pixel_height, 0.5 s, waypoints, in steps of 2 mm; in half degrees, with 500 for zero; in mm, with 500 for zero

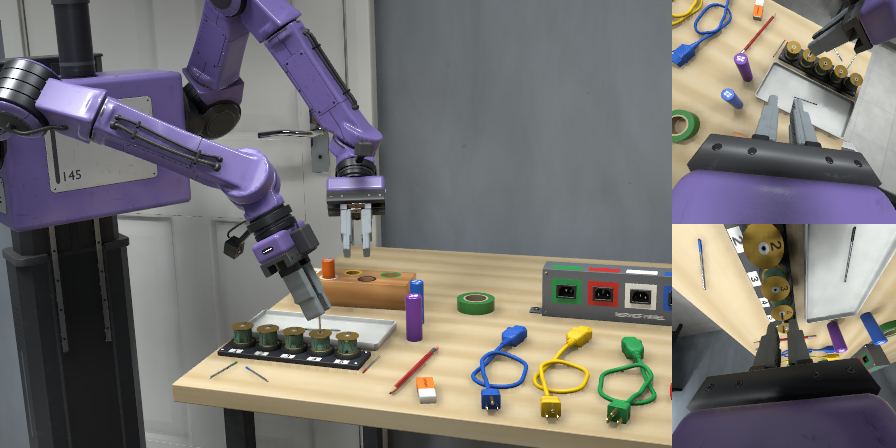R -47 440 1295, 43 89 -16, 35 0 94, 16. L 17 395 1453, -3 71 -71, -100 0 5, 20. Camera 1298, -1 24 97, 100 4 0

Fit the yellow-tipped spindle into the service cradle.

R316315422500500500500 L356246451
